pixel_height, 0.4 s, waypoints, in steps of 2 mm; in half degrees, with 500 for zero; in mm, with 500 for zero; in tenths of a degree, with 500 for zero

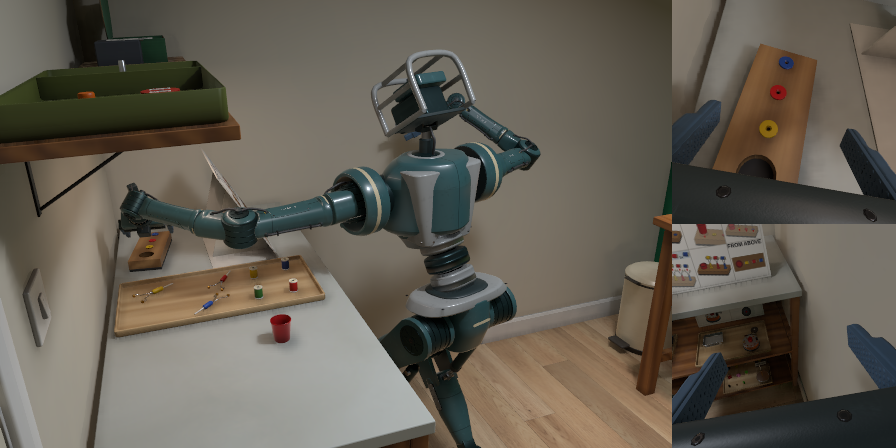R 225 427 2022, -90 42 -8, -16 -16 97, 110. L -568 592 1542, -15 64 75, 98 1 19, 110. Base. Camera 1536, -1 36 93, 100 4 0

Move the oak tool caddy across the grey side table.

R402130554 L149244444500504499494 B500500500
